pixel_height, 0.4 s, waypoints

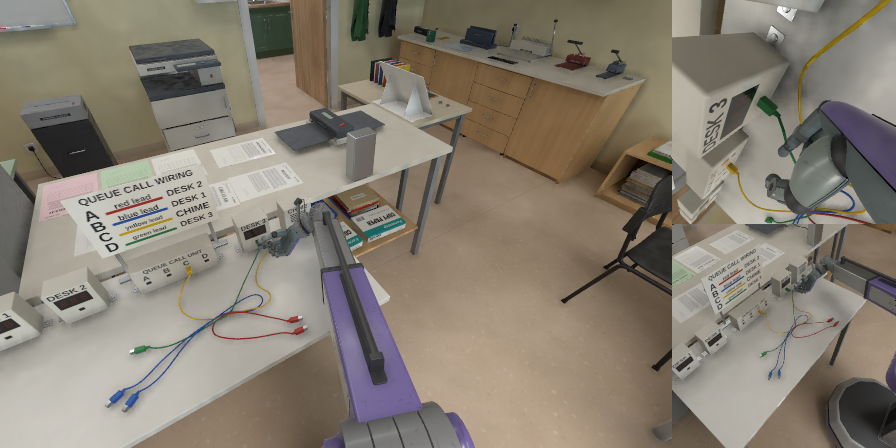R -251 740 727, -93 -3 -36, -11 97 21, 9, tips 15 28 121, 15 67 123, 6 36 87, -9 31 79, -18 32 70. Base. Camera 829, 0 66 75, 100 0 0

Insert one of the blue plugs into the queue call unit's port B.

R234268092539467511501t500500500i500501500m500500500r500500499l501500500
